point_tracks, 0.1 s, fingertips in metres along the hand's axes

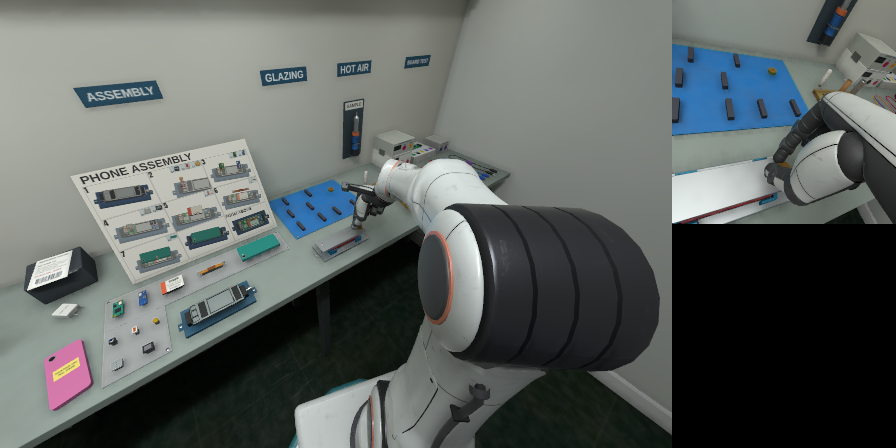R 74 -2 813, -21 74 64, 4 -65 76, 0, tips 32 57 174, 27 82 178, 9 64 88, -14 61 79, -31 60 72. Camera 580, 0 -76 -65
0: (366.9, 194.1, 0.736)
1: (356.5, 224.4, 0.805)
2: (356.3, 220.7, 0.820)
3 thumb: (0.032, 0.057, 0.174)
4 index: (0.027, 0.082, 0.178)
5 middle: (0.009, 0.064, 0.088)
6 ring: (-0.014, 0.061, 0.079)
7 little: (-0.031, 0.060, 0.072)

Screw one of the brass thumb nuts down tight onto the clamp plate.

0: (368.0, 194.3, 0.736)
1: (357.8, 224.6, 0.806)
2: (357.9, 220.8, 0.822)
3 thumb: (0.030, 0.077, 0.166)
4 index: (0.028, 0.053, 0.165)
7 little: (-0.030, 0.060, 0.072)
